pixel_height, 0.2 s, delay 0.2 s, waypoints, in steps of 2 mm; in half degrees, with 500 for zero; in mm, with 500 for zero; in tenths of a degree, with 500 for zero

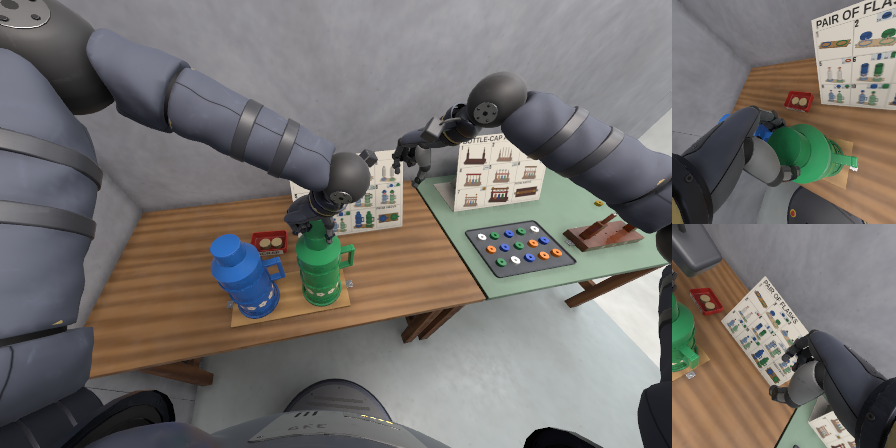R 167 326 435, 0 100 0, -53 0 85, 27, tips 15 17 124, 15 76 125, 7 43 74, -10 40 66, -21 39 59. L -45 404 324, 9 99 -4, 81 -10 -57, 55, tips 15 -11 124, 24 -82 125, 6 -81 125, -10 -43 56, -22 -42 51. Base. Camera 1482, 0 76 66, 100 0 0

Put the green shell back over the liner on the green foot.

R405175578500500500501t500500500i500500500m500500500r500500500l499500499 L315233538498475501486t504457487i498525495m499523493r500501500l500500500 B500500500
